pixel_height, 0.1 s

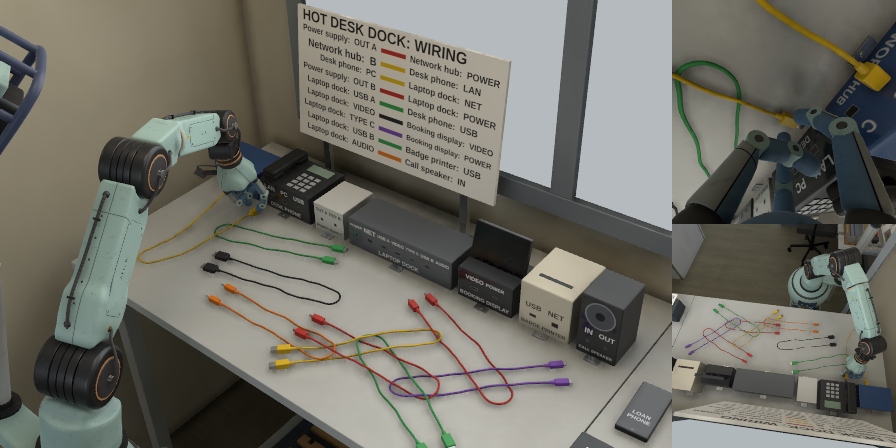R -284 1152 1707, 16 97 17, 66 -23 71, 31, tips 0 28 102, 18 10 147, -18 10 147. Base. Camera 1179, -4 58 81, 100 7 0

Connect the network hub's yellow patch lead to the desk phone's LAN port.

R249208022t500500499i500500500m500500500
